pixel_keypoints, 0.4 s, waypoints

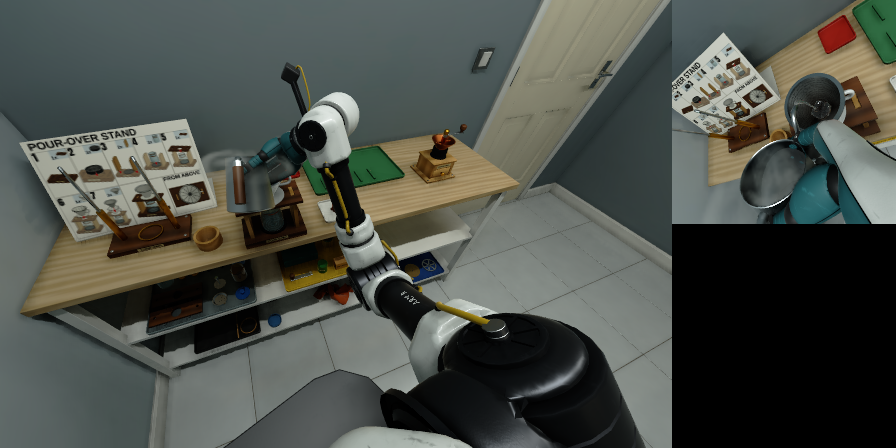R -188 -112 521, -86 52 0, -12 -19 97, 82, tips 11 -2 125, 20 96 127, 4 93 126, -13 94 122, -28 92 108. Base. Head -35 44. Camera 630, 3 -69 -73

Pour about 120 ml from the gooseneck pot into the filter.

R459375499405418512414420485t505536500i500486502m500489499r500495500l499502499 B500500500 E501500
